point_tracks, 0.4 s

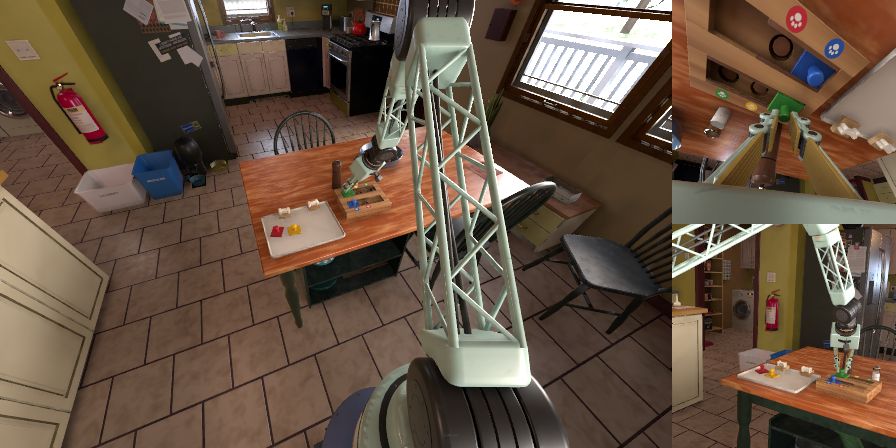R 63 -187 1233, -35 32 88, -75 47 -47, 22. Camera 838, 0 -70 -71
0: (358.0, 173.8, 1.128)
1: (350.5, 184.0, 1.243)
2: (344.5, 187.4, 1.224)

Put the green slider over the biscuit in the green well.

0: (357.8, 176.4, 1.137)
1: (350.3, 186.3, 1.252)
2: (344.5, 189.5, 1.233)
